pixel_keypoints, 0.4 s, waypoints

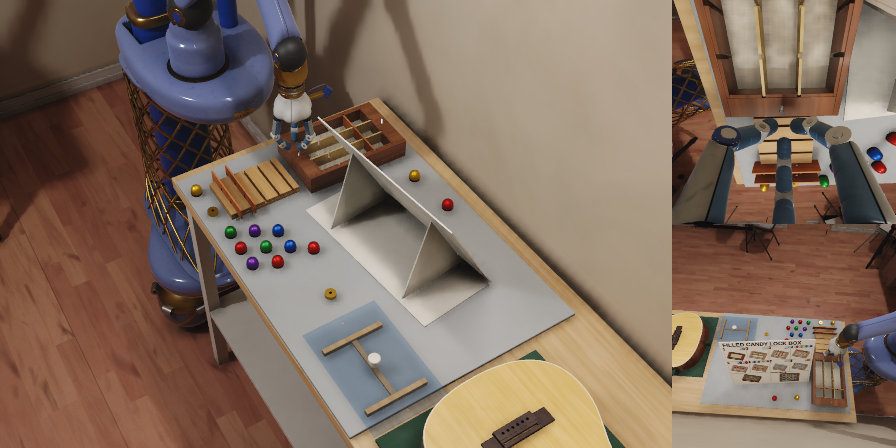R -99 -193 1989, 0 68 73, -1 73 -68, 17, tips 0 -17 147, 15 8 147, -14 8 146. Base. Camera 1441, 0 -68 -73

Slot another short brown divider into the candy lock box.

R401355480407404483406423480t500500499i500500500m500500500 B500500500
